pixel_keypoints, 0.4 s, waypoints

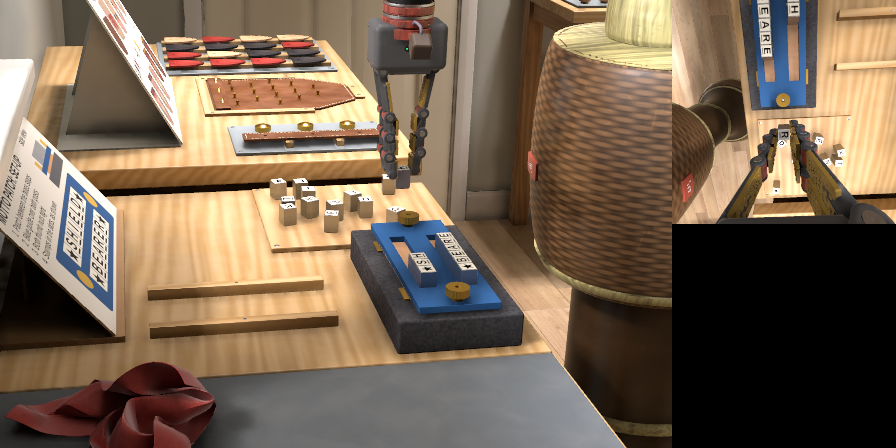R 85 -84 1440, -2 93 37, -98 5 -17, 18. Camera 555, 1 -93 -36

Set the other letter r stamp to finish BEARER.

R605302443613444444587446444
